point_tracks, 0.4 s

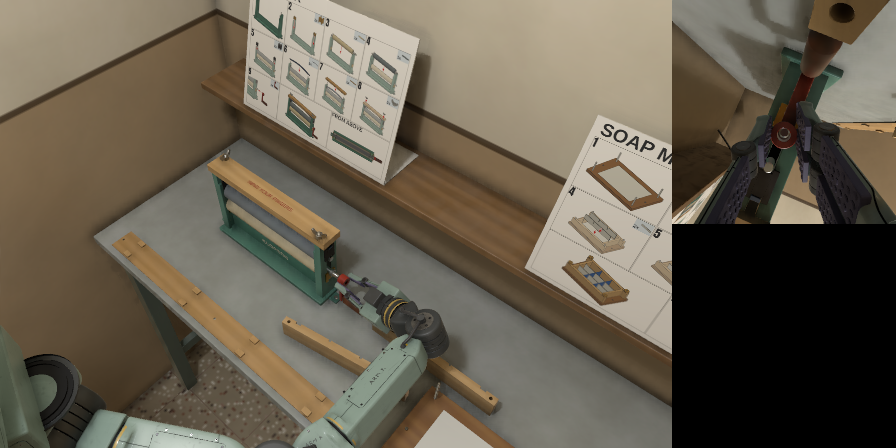R 32 134 1236, -56 -28 78, -61 78 -16, 22. Base. Camera 1911, -2 -66 -75
0: (384.0, 306.0, 1.143)
1: (355.3, 276.9, 1.240)
2: (343.8, 292.0, 1.233)
base: (0.000, 0.000, 0.000)

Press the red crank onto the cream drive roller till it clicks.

0: (380.0, 303.3, 1.148)
1: (348.7, 278.4, 1.243)
2: (343.2, 285.6, 1.240)
